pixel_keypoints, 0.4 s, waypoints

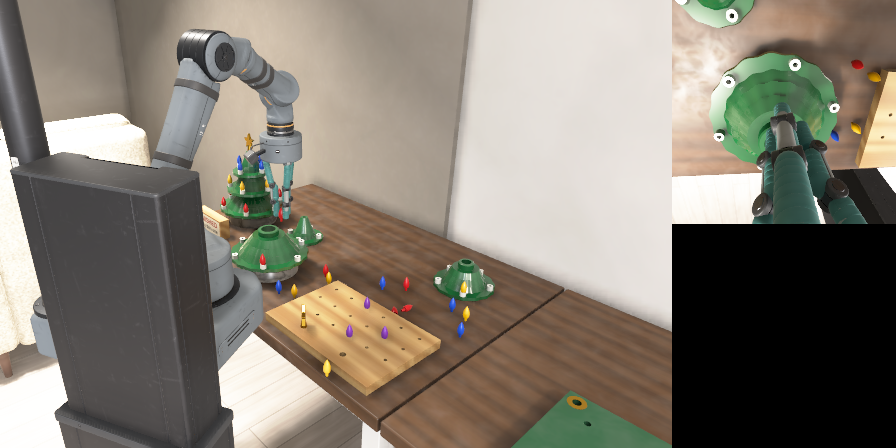R -132 -32 1325, -1 92 40, 100 3 -5, 17. Base. Camera 664, 1 -91 -41

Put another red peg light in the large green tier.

R437420556433485553445484558 B500500500
